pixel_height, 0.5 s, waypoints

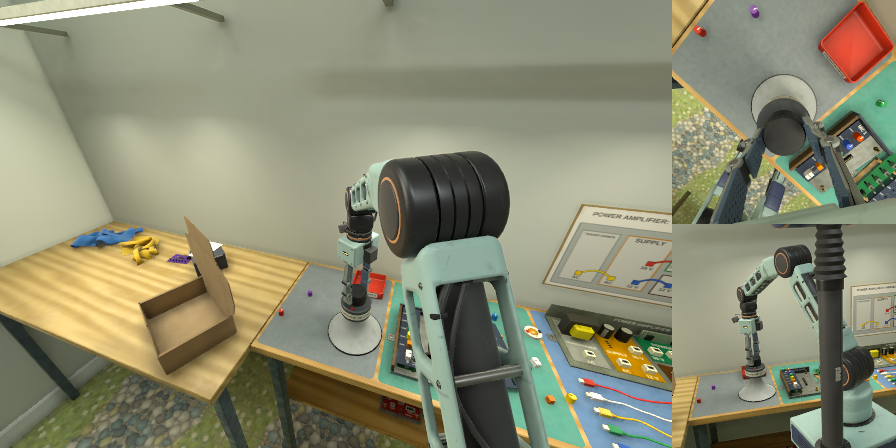R 59 505 539, 0 100 0, 73 0 69, 56. Camera 673, 0 47 88, 100 0 0

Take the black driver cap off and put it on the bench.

R355290169499377500489
